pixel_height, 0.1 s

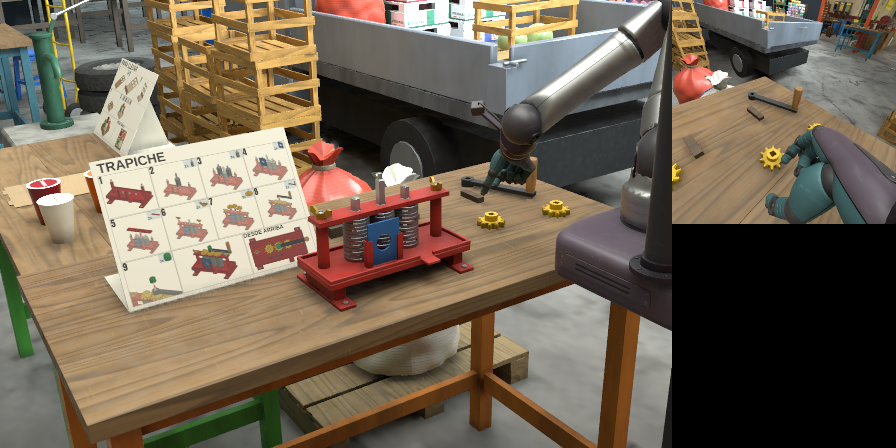R 307 575 1612, -39 88 28, 59 0 81, 27, tips 15 18 124, 15 76 126, 6 44 74, -10 40 66, -22 39 59. Base. Camera 707, -2 37 93, 100 5 0

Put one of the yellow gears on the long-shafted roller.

R499193099511515514499t500500500i500500500m500500500r500500499l501500500 B500500500
